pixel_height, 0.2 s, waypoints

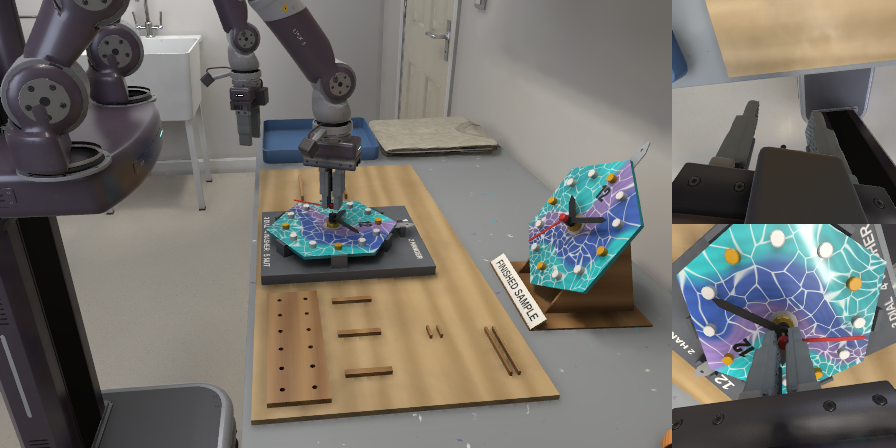R -5 423 918, 0 100 1, -96 0 27, 11. L -200 400 1229, 0 100 0, -18 0 -98, 51. Base. Camera 530, 0 46 89, 100 0 0

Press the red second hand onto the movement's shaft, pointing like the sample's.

R332200107500500500489 L249135130 B500500500
